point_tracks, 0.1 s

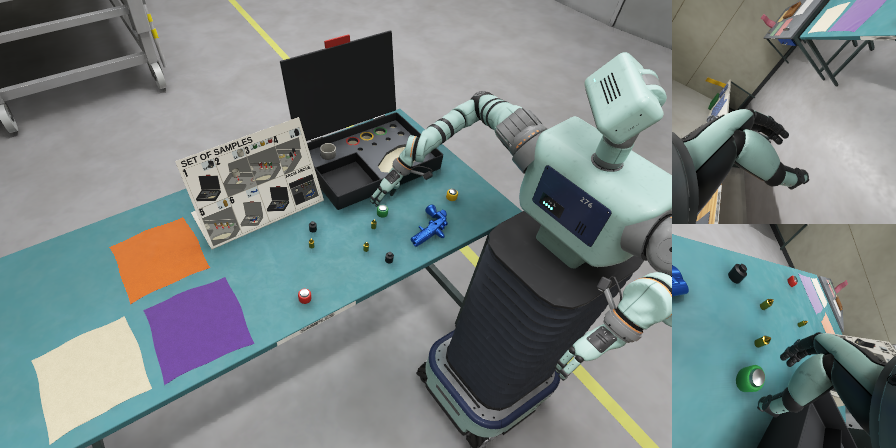R 161 -86 1556, -12 53 84, -78 47 -41, 58, tips 13 5 104, 18 75 106, 3 75 105. L 470 276 925, 0 66 75, 85 -39 34, 50, tips 13 -8 105, 18 -71 105, 4 -71 105. Base. Camera 1180, 0 -66 -75
0: (391.4, 175.2, 1.455)
1: (391.8, 192.1, 1.572)
2: (374.6, 202.6, 1.539)
3: (0.013, 0.005, 0.104)
4: (0.018, 0.075, 0.106)
5: (0.003, 0.075, 0.105)
10: (596.9, 332.6, 0.835)
11: (583.5, 353.6, 0.937)
12: (559.6, 371.0, 0.913)
13: (0.013, -0.008, 0.105)
14: (0.018, -0.071, 0.105)
15: (0.004, -0.071, 0.105)
base: (0.000, 0.000, 0.000)

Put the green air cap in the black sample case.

0: (392.0, 177.5, 1.457)
1: (392.5, 194.3, 1.574)
2: (375.2, 204.9, 1.541)
3: (0.013, 0.004, 0.104)
5: (0.003, 0.076, 0.105)
10: (597.0, 332.6, 0.835)
11: (583.6, 353.6, 0.937)
12: (559.7, 371.0, 0.913)
14: (0.018, -0.070, 0.105)
